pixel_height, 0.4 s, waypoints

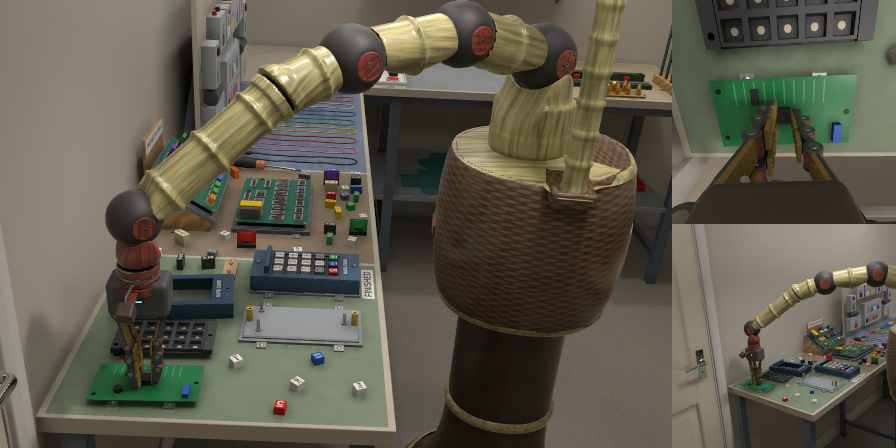R -270 762 968, -1 100 1, 100 1 3, 15. Base. Camera 797, 2 44 90, 100 -5 0

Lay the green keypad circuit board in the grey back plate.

R146339094500500500491
